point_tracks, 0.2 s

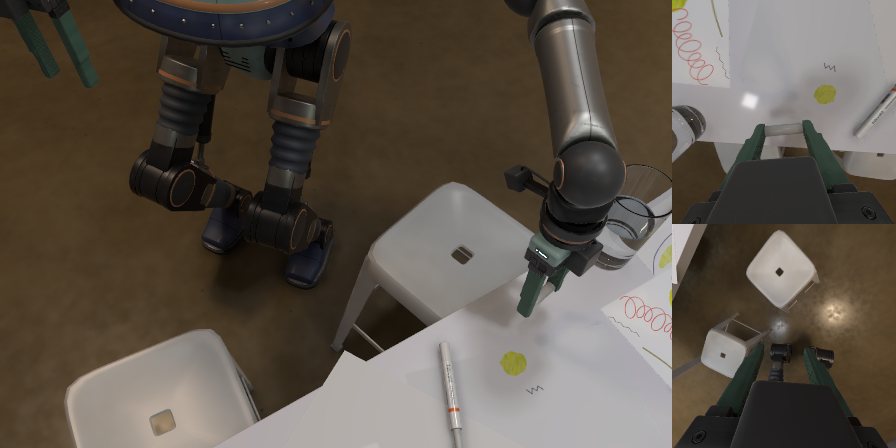R -322 -184 820, 11 64 76, -90 -27 36, 52. L 262 90 875, 2 62 79, -76 52 -39, 48. Camera 823, 0 -58 -82
0: (21.7, -20.8, 0.729)
1: (90.5, 75.7, 0.808)
2: (45.5, 64.7, 0.833)
10: (562.4, 237.1, 0.780)
11: (522.2, 308.2, 0.862)
12: (556.1, 278.6, 0.888)

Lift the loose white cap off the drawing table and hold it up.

0: (34.7, 1.3, 0.743)
1: (101.5, 94.3, 0.814)
2: (70.6, 89.7, 0.839)
10: (534.1, 228.8, 0.771)
11: (493.5, 296.4, 0.856)
12: (523.1, 271.1, 0.880)
